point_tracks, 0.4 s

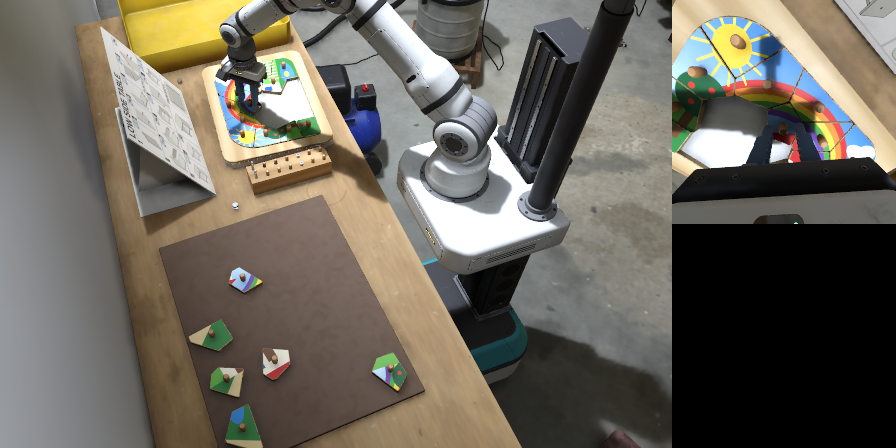R -241 -348 1706, 0 59 81, -91 -33 24, 30. Base. Camera 2078, -1 -60 -80
0: (242.0, 62.2, 1.609)
1: (255.5, 99.6, 1.700)
2: (239.5, 94.5, 1.712)
base: (0.000, 0.000, 0.000)

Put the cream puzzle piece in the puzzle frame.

0: (220.2, 68.3, 1.564)
1: (235.3, 106.3, 1.655)
2: (218.9, 101.1, 1.667)
